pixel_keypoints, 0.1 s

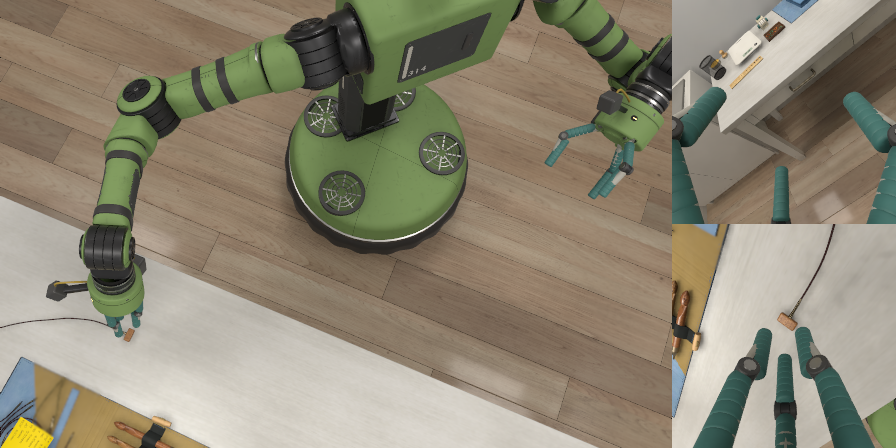R -378 176 1035, -17 61 77, -63 -67 39, 25. L 380 -59 905, -56 81 17, -78 -58 21, 102. Camera 1105, 1 -25 -97

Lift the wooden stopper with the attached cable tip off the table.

R282603517296668515284640515 L789346500
